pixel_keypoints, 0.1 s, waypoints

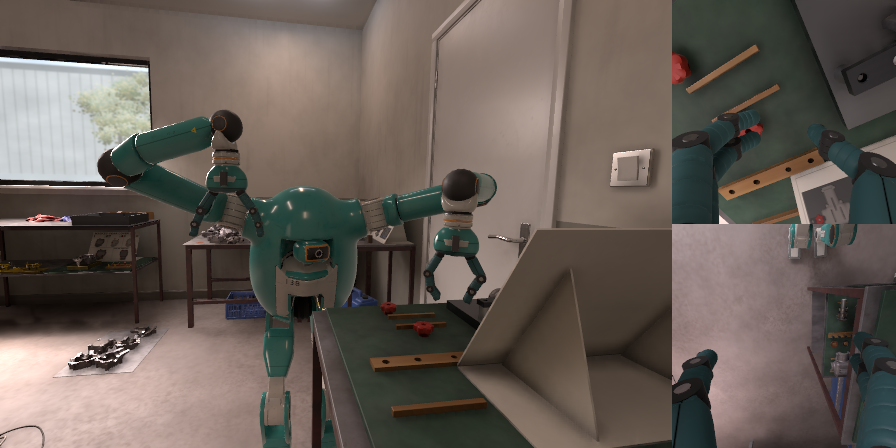R -251 14 730, -2 99 10, 99 0 15, 126, tips 0 -75 146, 12 74 147, -12 74 147. L 253 153 685, -4 99 10, 92 7 -37, 45, tips 0 32 145, 12 -31 147, -12 -31 146. Base. Camera 1178, 2 -99 -10

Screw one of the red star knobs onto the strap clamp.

R391430500 L599532487612614506579613469t500500500i500500500m500500500 B500500500
